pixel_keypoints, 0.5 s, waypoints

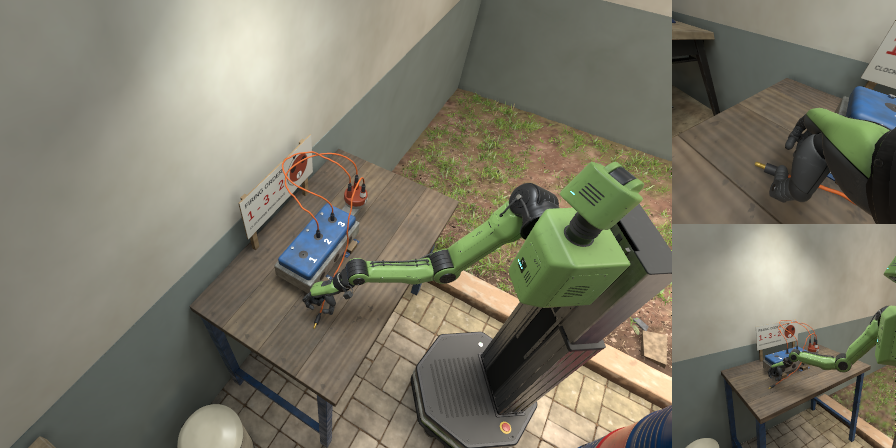R -60 300 1470, -13 86 49, -95 -25 20, 17, tips 17 25 106, 17 69 108, 7 44 74, -10 40 66. Base. Camera 1389, 1 -62 -78

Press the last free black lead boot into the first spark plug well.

R485594512487637511475631512t500499500i500501500m500500500r500500500 B500500500
